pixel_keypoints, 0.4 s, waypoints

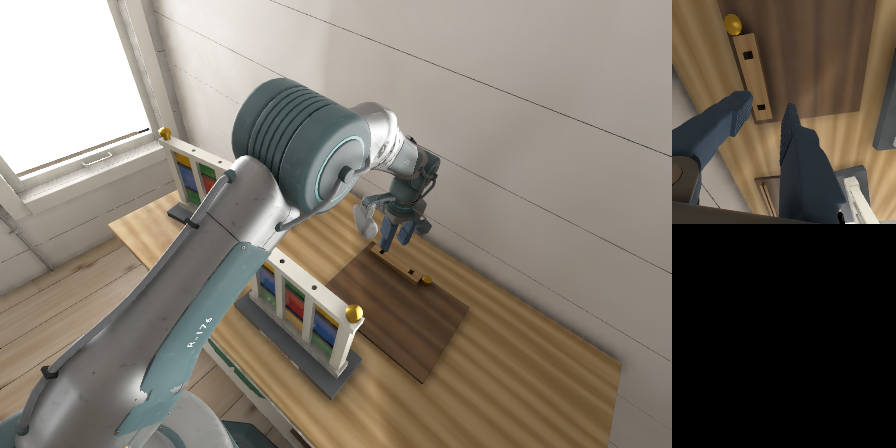R 130 51 825, -11 67 73, -90 24 -36, 40. Base. Camera 1500, 11 -67 -73

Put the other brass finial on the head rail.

R606528526595560530585581515
